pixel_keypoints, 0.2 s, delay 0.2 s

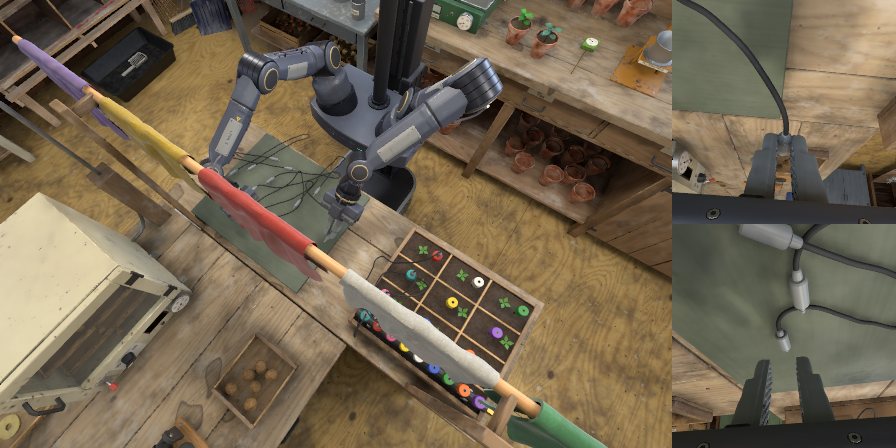R -257 -2 1044, 51 69 52, 69 -69 24, 20. L -16 26 931, -35 77 53, 80 54 -26, 11. Base. Camera 1018, -5 -38 -92

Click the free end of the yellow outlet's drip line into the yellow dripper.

R405469522424514521433502521 L508462500497514501491508499 B500500500
